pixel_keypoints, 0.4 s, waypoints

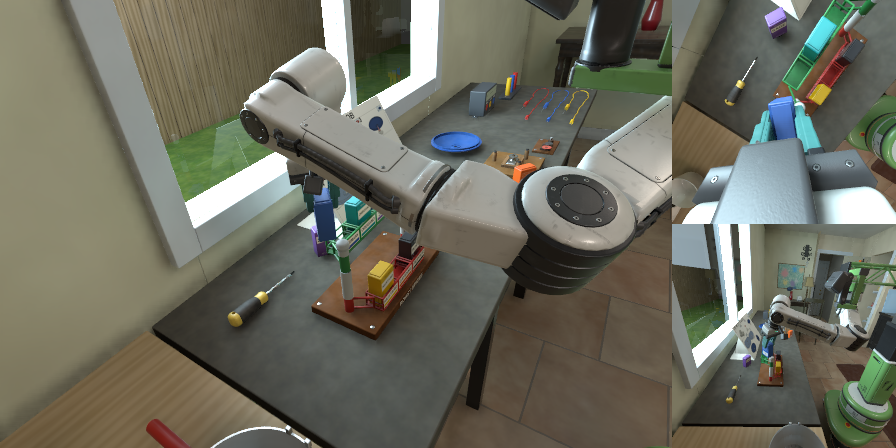R -25 -41 682, 4 60 80, 98 -17 8, 31. Base. Camera 622, -10 -83 -54

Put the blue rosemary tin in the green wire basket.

R477359575490434568500436552 B500500500
